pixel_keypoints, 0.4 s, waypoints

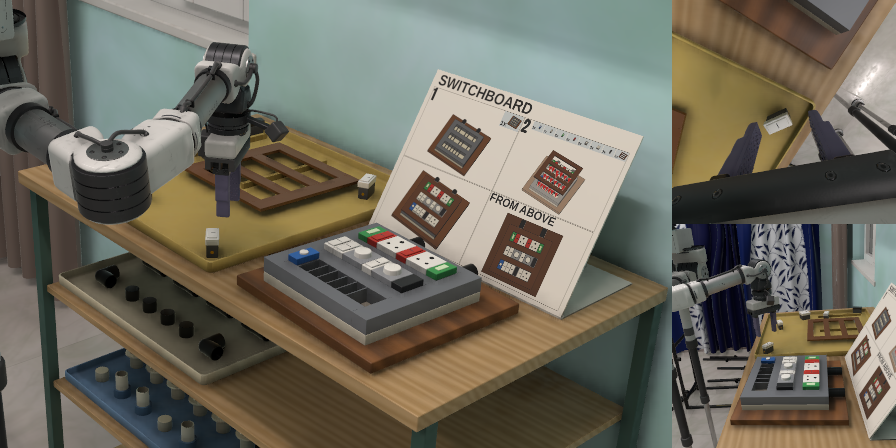R -172 -37 1787, -4 91 41, -15 40 -90, 57. Base. Camera 818, 5 -91 -41

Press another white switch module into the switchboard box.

R378376517379465516377493516 B500500500
